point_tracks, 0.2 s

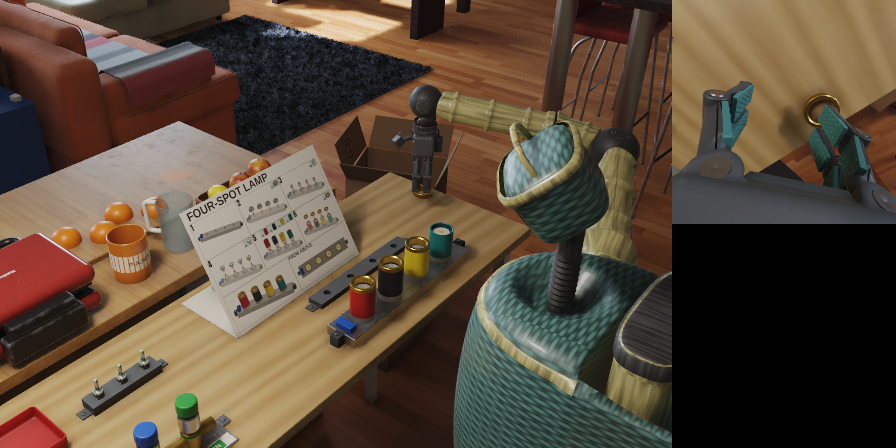R 236 -120 2116, 1 85 53, 13 -52 84, 76. Base. Camera 1120, -1 -84 -54
0: (423.0, 139.4, 2.053)
1: (420.4, 187.6, 2.076)
2: (421.5, 170.9, 2.157)
base: (0.000, 0.000, 0.000)

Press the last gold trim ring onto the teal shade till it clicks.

0: (422.9, 137.7, 2.091)
1: (420.1, 185.0, 2.116)
2: (421.2, 168.2, 2.196)
